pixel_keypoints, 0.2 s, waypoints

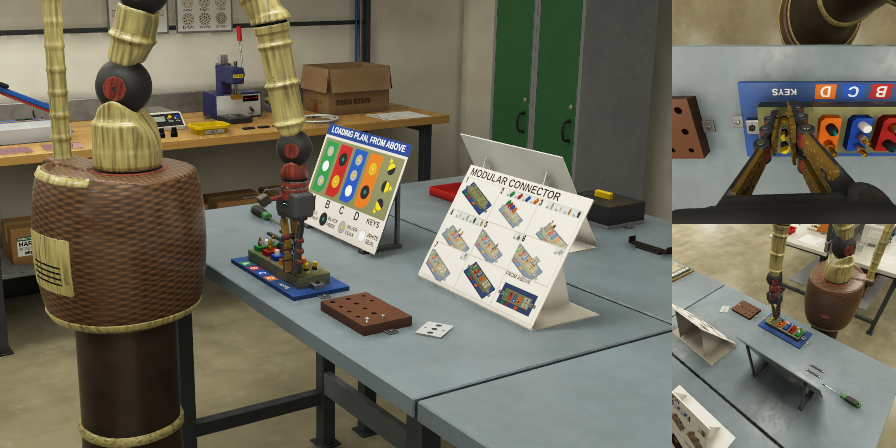R -96 95 2209, -1 97 26, -54 -22 81, 11. Base. Camera 725, 0 -97 -26

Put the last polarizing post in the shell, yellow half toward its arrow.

R458485500463562499454556501 B500500500
